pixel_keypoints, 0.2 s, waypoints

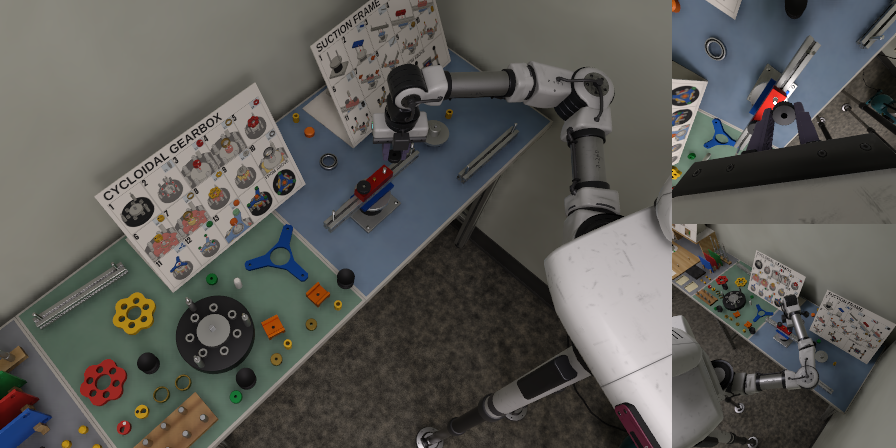R 131 -157 1239, -1 45 89, 100 -4 3, 29. Base. Camera 1227, 1 -45 -89

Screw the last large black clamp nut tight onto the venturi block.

R555355512545404511554403511
